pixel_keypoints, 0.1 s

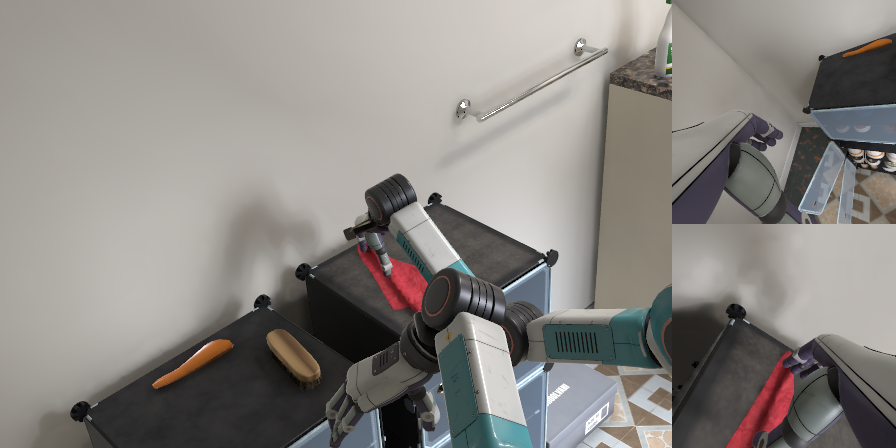R 79 67 1750, 18 81 56, -38 -47 80, 83, tips 15 -2 122, 21 96 121, 4 97 123, -13 97 120, -28 96 101. L 58 250 1107, 10 84 54, 99 -6 -11, 93, tips 15 10 122, 21 -103 119, 4 -105 123, -13 -106 119, -28 -102 98. Camera 1057, -10 -84 -54

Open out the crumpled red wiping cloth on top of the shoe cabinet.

R528482501550576500528536502t500500500i500500500m500500500r500500500l500500500 L537687500
